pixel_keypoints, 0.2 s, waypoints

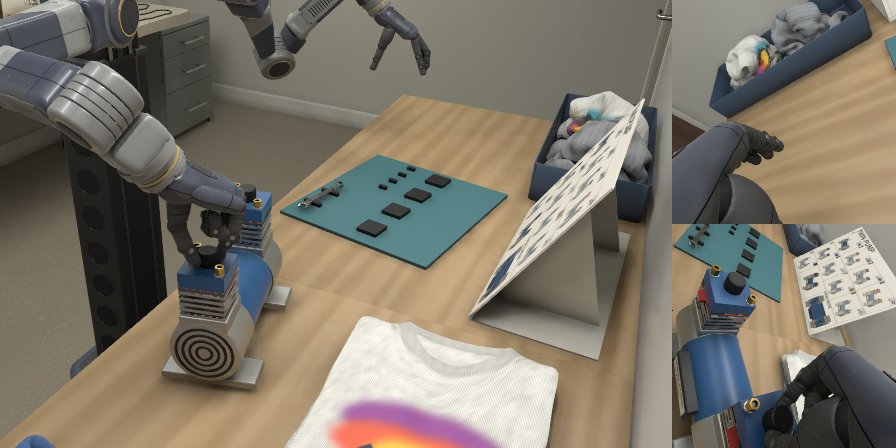R -154 35 821, -4 88 48, 81 -26 53, 10, tips 14 28 124, 15 62 125, 7 45 63, -10 43 56, -22 41 51. L 148 -370 1608, -4 87 48, -99 -11 11, 96, tips 15 12 123, 21 -106 124, 4 -106 125, -13 -107 122, -28 -104 102. Base. Camera 1425, 5 -87 -49

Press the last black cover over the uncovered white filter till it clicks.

R368424509365561512380553506t504532487i506470485m500500500r500500500l500500500 L566189499537263499585269499 B500500500
